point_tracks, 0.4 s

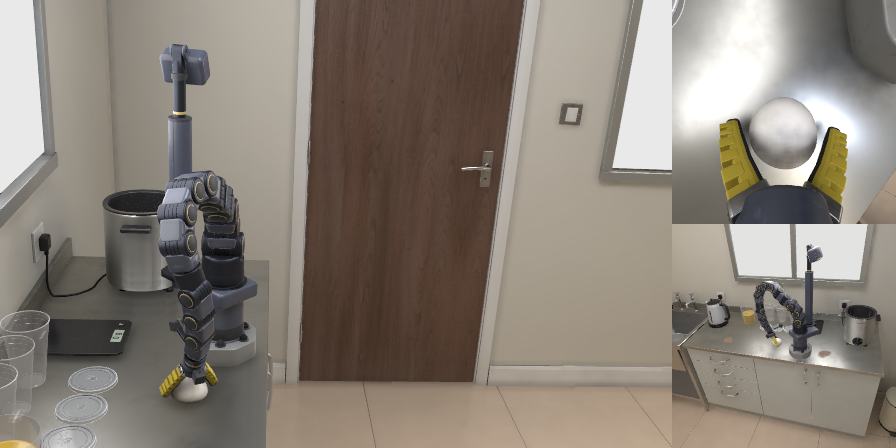R -319 350 1685, -25 72 65, 87 -14 48, 75. Camera 953, 6 -94 -35
0: (195.0, 351.0, 1.607)
1: (166.4, 390.1, 1.662)
2: (208.4, 379.7, 1.708)

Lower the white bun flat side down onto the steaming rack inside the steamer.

0: (194.0, 352.7, 1.610)
1: (165.9, 391.7, 1.666)
2: (207.5, 381.3, 1.711)
